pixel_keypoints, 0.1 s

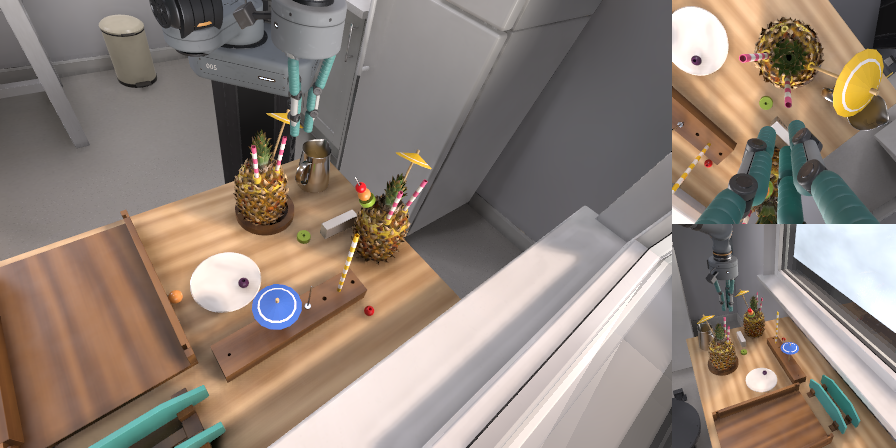R -64 -175 606, -16 62 77, -58 -69 44, 16. Base. Camera 638, 15 -62 -77

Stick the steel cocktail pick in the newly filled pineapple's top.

R468250498468360498457343499 B500500500
